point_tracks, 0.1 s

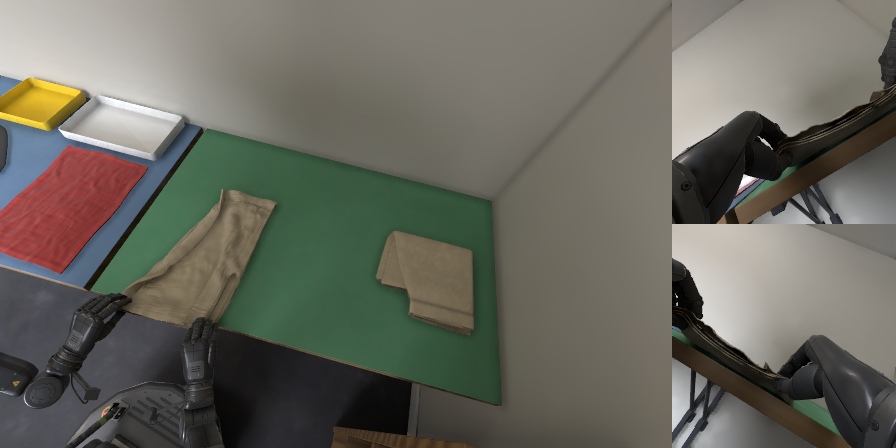R -358 261 806, -19 -54 82, 7 -84 -54, 0, tips 13 37 126, 17 52 126, 5 51 126, -13 47 122, -27 49 109. L -553 210 814, 33 -44 83, -27 80 53, 1, tips 17 -42 122, 22 -59 125, 4 -58 125, -13 -53 122, -28 -55 109. Base. Camera 885, 11 -53 -84
0: (188.0, 365.9, 0.708)
1: (197.8, 326.0, 0.812)
2: (196.5, 320.9, 0.801)
3: (0.013, 0.037, 0.126)
4: (0.017, 0.052, 0.126)
5: (0.005, 0.051, 0.126)
6: (-0.013, 0.047, 0.122)
7: (-0.027, 0.049, 0.109)
10: (77.5, 337.4, 0.714)
11: (124.8, 305.8, 0.819)
12: (124.0, 300.5, 0.808)
13: (0.017, -0.042, 0.122)
14: (0.022, -0.059, 0.125)
15: (0.004, -0.058, 0.125)
16: (-0.013, -0.053, 0.122)
17: (-0.028, -0.055, 0.109)
base: (0.000, 0.000, 0.000)

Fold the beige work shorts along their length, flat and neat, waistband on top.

0: (188.1, 366.0, 0.708)
1: (197.9, 326.0, 0.812)
2: (196.7, 320.9, 0.801)
3: (0.017, 0.066, 0.114)
4: (0.019, 0.036, 0.120)
5: (0.004, 0.043, 0.123)
10: (77.2, 337.5, 0.714)
11: (124.5, 305.8, 0.819)
12: (123.8, 300.7, 0.809)
13: (0.018, -0.058, 0.115)
14: (0.021, -0.046, 0.121)
15: (0.004, -0.051, 0.122)
16: (-0.013, -0.052, 0.122)
17: (-0.028, -0.054, 0.109)
